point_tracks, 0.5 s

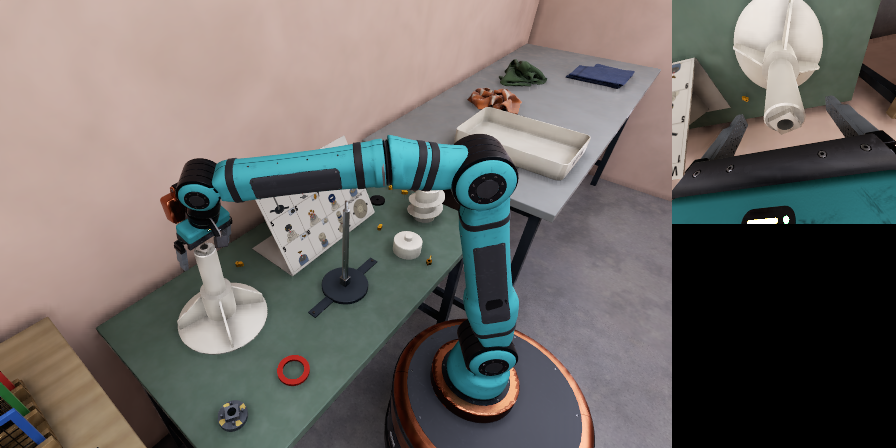R -314 65 981, -20 64 74, -63 50 -60, 110. Base. Camera 921, 0 -77 -64
0: (202.4, 217.6, 0.892)
1: (225.8, 236.2, 1.019)
2: (181.5, 265.1, 0.942)
base: (0.000, 0.000, 0.000)

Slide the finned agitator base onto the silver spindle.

0: (203.4, 221.0, 0.898)
1: (226.6, 239.0, 1.026)
2: (182.5, 268.0, 0.948)
